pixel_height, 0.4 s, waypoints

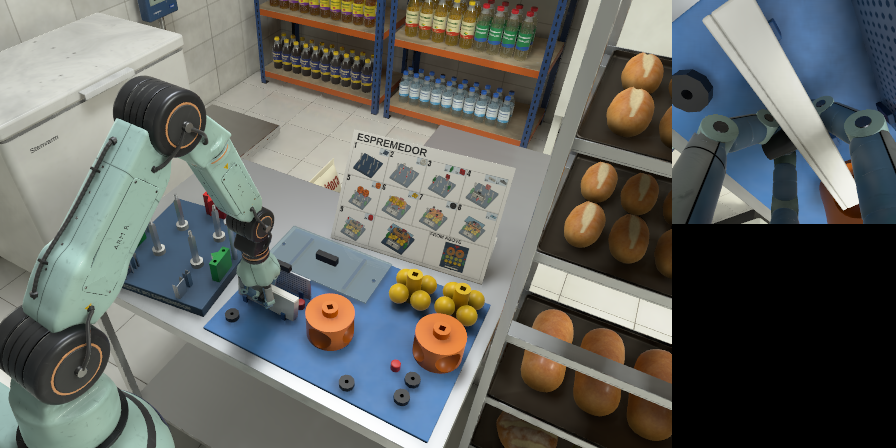R -165 976 845, 2 100 3, 100 -2 1, 0, tips 0 -3 144, 11 7 145, -7 5 143. Base. Camera 1022, 0 66 75, 100 -1 0

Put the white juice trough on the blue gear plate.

R250276117500499500505t500516489i480487485m516489488
